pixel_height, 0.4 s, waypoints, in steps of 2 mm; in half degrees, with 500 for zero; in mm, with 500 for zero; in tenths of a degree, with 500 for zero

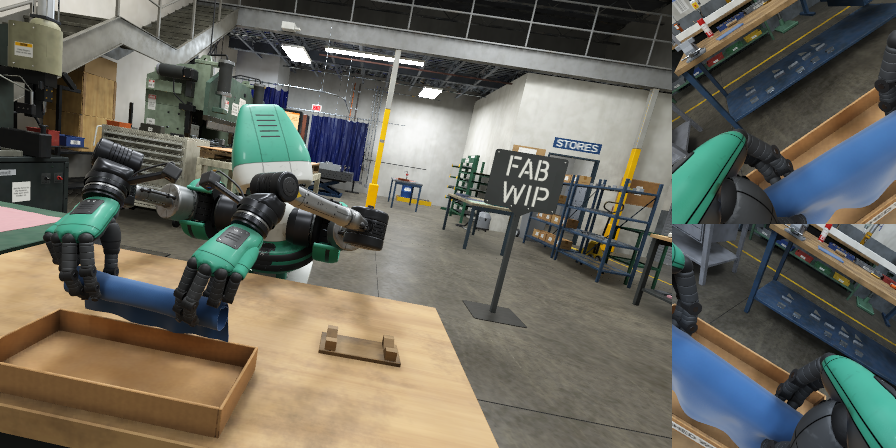R -320 249 532, 19 98 -7, -3 -6 -100, 28, tips 16 20 125, 24 64 127, 6 62 126, -10 43 56, -22 42 51. L -163 250 508, -19 98 -1, 20 5 98, 27, tips 15 -21 125, 25 -64 127, 6 -62 126, -10 -43 56, -22 -42 51. Base. Camera 1202, 3 18 98, 99 -16 0

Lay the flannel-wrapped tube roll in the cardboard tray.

R075296477497500500485t501527493i499485495m499489495r500500500l501499501 L179322476497501500485t502473492i497515495m499511495r500500500l500500500 B500500500
